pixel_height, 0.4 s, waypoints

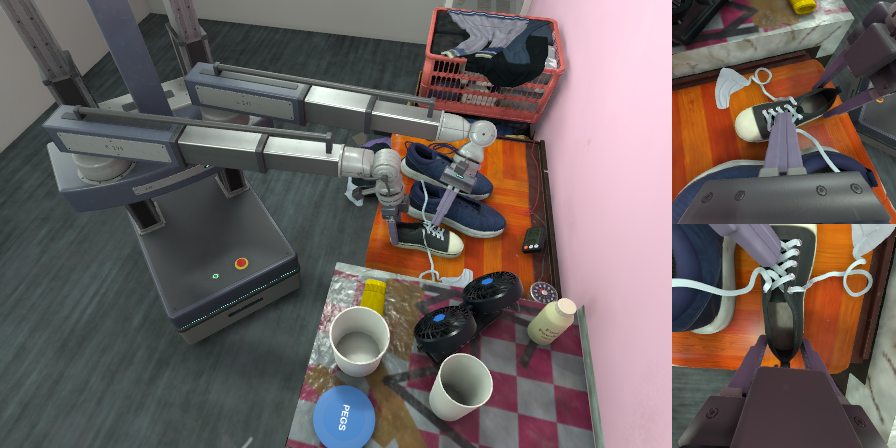R 157 880 642, 20 98 -5, -25 0 -97, 49. L 256 832 644, -38 78 -50, -88 -13 47, 0. Camera 912, -1 80 61, 100 1 0

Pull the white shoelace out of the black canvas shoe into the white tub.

R396231032500500500492 L437218086494508499521
